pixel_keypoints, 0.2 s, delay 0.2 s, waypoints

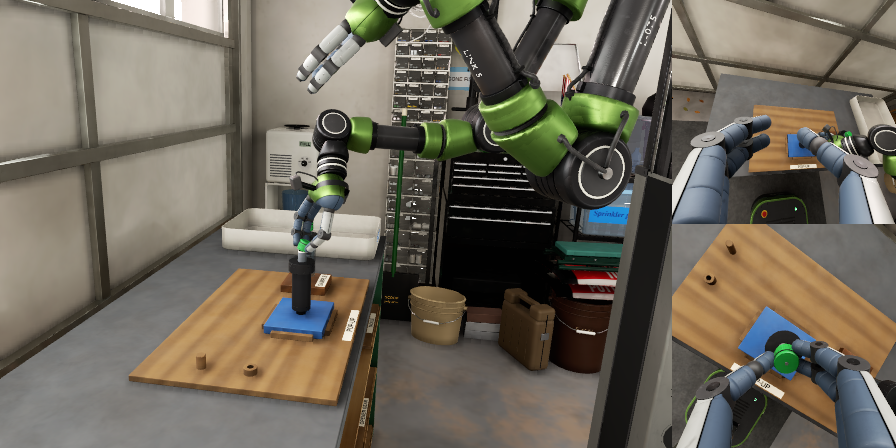R -61 40 1062, -38 90 20, -48 -37 79, 17, tips 0 -17 145, 12 17 146, -12 17 146. L -29 -216 753, -68 56 47, 27 -41 87, 28, tips 0 23 145, 12 -22 146, -12 -22 147. Base. Camera 1295, 3 -97 -25

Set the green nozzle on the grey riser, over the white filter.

R491449501472533506467526495t500508497i500494498m500493498 L538185500485273502474283497t500500500i500500500m500500500 B500500500
